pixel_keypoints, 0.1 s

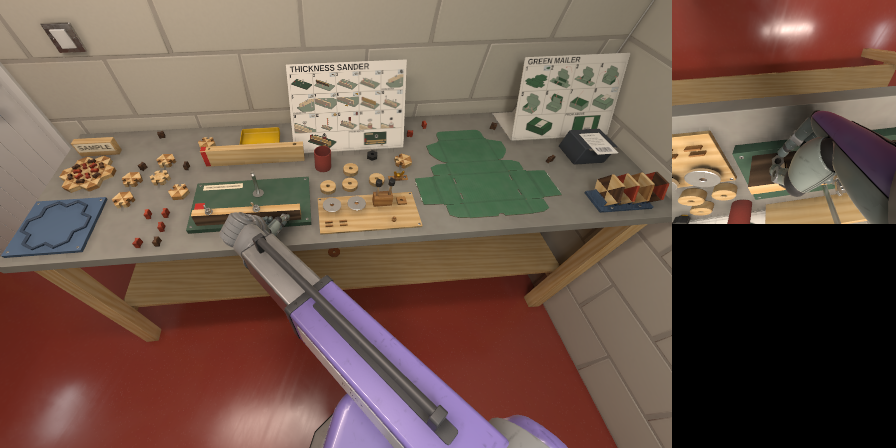R -155 -11 932, 52 -49 70, -41 58 71, 0, tips 16 33 122, 16 61 122, 7 34 80, -8 30 73, -17 31 65. Base. Camera 780, 0 -60 -80

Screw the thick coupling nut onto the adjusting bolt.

R420524501t500502499i500498499m500500499r500500499l501500500 B500500500
